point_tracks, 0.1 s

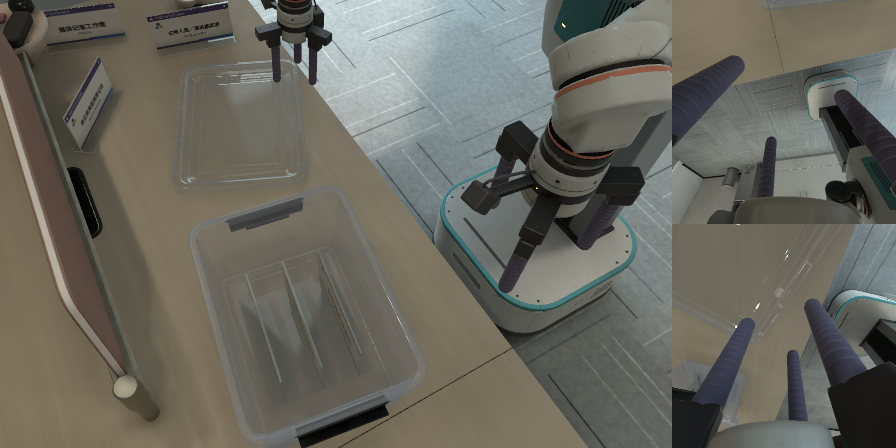R -84 -318 1176, -5 58 82, 6 -81 58, 68. L 224 19 658, 1 56 83, -48 -73 49, 116. Camera 949, -1 -56 -83
0: (294.1, 20.7, 1.078)
1: (292.6, 84.9, 1.151)
2: (296.8, 57.0, 1.202)
10: (560.3, 174.8, 0.558)
11: (491.3, 198.6, 0.691)
12: (566.9, 285.1, 0.624)

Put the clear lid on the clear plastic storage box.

0: (292.6, 26.4, 1.130)
1: (287.1, 87.0, 1.203)
2: (297.2, 61.0, 1.254)
10: (560.4, 174.7, 0.558)
11: (491.3, 198.6, 0.691)
12: (567.0, 285.1, 0.624)
